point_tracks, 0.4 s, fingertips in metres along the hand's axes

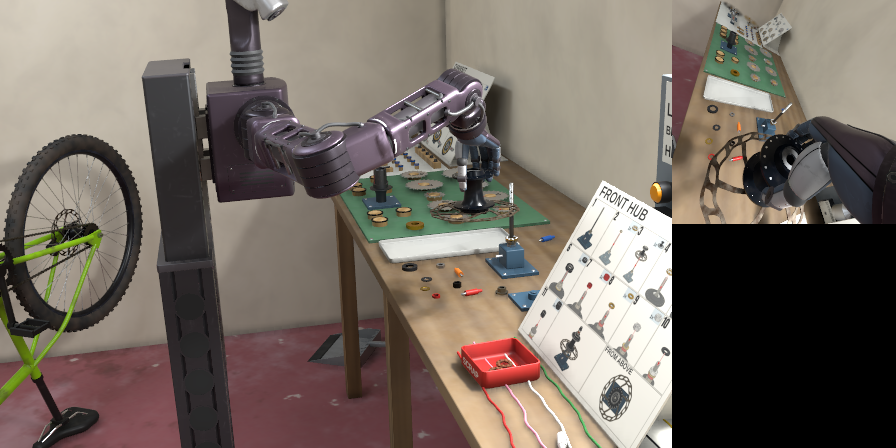R 240 -78 1555, 1 95 33, 51 -29 81, 60, tips 11 6 104, 17 83 105, 4 74 105, -11 73 102, -23 75 92. Base. Camera 673, -6 -95 -30
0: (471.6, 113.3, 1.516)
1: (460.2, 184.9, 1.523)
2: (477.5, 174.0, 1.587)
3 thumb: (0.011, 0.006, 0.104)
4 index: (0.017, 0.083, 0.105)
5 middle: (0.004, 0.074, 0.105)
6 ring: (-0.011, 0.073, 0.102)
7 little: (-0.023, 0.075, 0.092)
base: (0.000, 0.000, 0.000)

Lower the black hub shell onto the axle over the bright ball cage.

0: (482.9, 104.0, 1.573)
1: (473.6, 172.2, 1.586)
2: (486.8, 164.0, 1.638)
3 thumb: (0.012, 0.019, 0.103)
4 index: (0.016, 0.076, 0.106)
5 middle: (0.004, 0.071, 0.104)
6 ring: (-0.010, 0.072, 0.102)
